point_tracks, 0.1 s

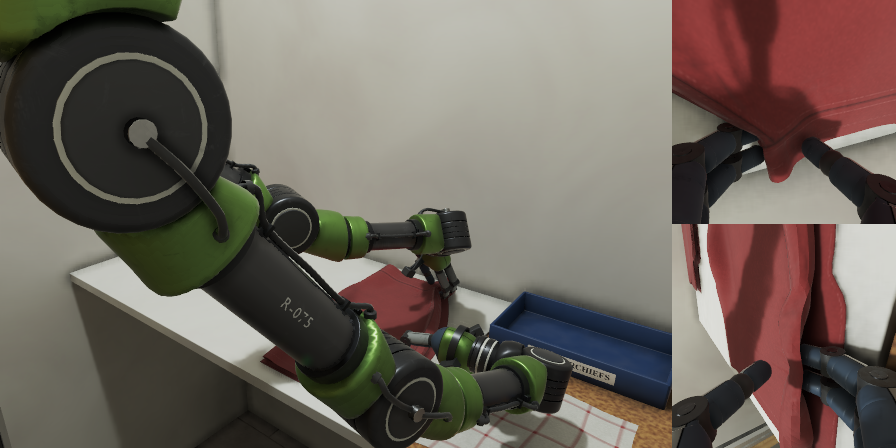R 122 248 926, -63 36 69, 53 85 5, 20, tips 0 -19 146, 12 18 147, -12 18 147. L 235 140 1221, 24 70 67, -55 -48 69, 28, tips 0 23 145, 12 -22 147, -12 -22 147. Base. Camera 588, -1 -94 -34
0: (458.8, 351.5, 0.843)
1: (398.5, 355.1, 0.925)
2: (410.3, 373.8, 0.927)
3: (0.000, -0.019, 0.146)
4: (0.012, 0.018, 0.147)
5: (-0.012, 0.018, 0.147)
10: (430.5, 249.0, 1.140)
11: (429.5, 278.0, 1.238)
12: (443.6, 289.4, 1.205)
13: (0.000, 0.023, 0.145)
14: (0.012, -0.022, 0.147)
15: (-0.012, -0.022, 0.147)
base: (0.000, 0.000, 0.000)

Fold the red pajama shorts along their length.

0: (458.4, 350.7, 0.843)
1: (397.5, 353.2, 0.925)
2: (410.6, 374.0, 0.927)
3: (0.000, -0.021, 0.146)
4: (0.012, 0.019, 0.147)
5: (-0.012, 0.020, 0.147)
10: (430.7, 249.0, 1.138)
11: (429.5, 277.4, 1.238)
12: (445.9, 290.6, 1.199)
13: (0.000, 0.027, 0.145)
14: (0.012, -0.026, 0.147)
15: (-0.012, -0.026, 0.147)
